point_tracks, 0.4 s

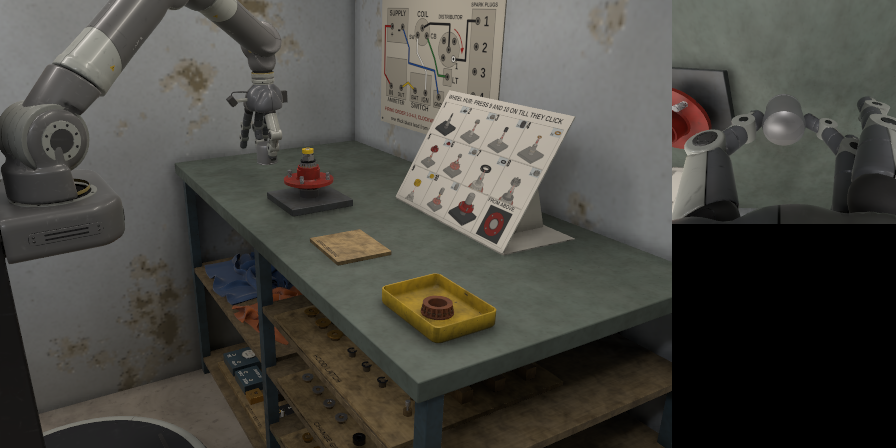R -188 -204 1657, 2 94 35, -47 -30 83, 51, tips 0 -38 176, 30 103 173, 0 36 178, -30 101 174. Base. Camera 484, -1 -94 -35
0: (263.3, 103.4, 1.615)
1: (270.8, 150.5, 1.627)
2: (261.1, 145.3, 1.686)
3: (0.000, -0.038, 0.176)
4: (0.030, 0.103, 0.173)
5: (0.000, 0.036, 0.178)
6: (-0.030, 0.101, 0.174)
base: (0.000, 0.000, 0.000)

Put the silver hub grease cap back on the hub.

0: (276.1, 79.1, 1.543)
1: (282.5, 128.1, 1.560)
2: (274.1, 124.5, 1.607)
3: (0.000, -0.018, 0.171)
4: (0.030, 0.098, 0.175)
5: (0.000, 0.005, 0.169)
6: (-0.030, 0.099, 0.175)
